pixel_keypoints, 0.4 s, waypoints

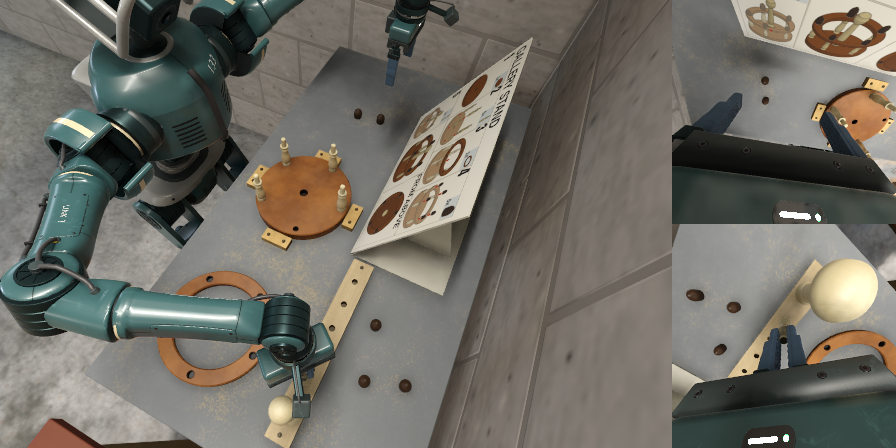R -57 263 643, 4 63 78, -91 35 -23, 10. L 152 -379 873, -3 49 87, -44 78 -45, 110. Base. Camera 820, 2 -49 -87

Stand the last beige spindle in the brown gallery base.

R451541538465594531455601534 L572189500
